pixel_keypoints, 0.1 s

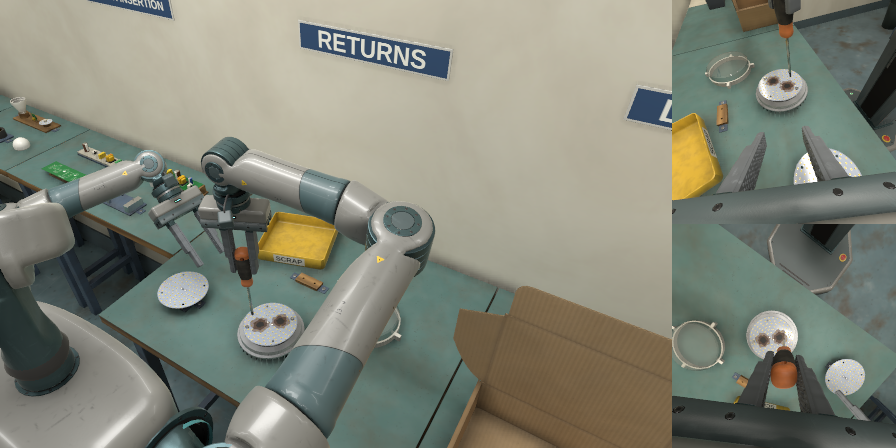R -193 88 1047, 0 77 64, -99 -7 9, 32. L -313 77 1231, 54 84 8, -67 48 -57, 56. Base. Camera 968, -1 -78 -63

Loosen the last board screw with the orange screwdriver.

R407495503416564500410558505 L347484500 B500500500
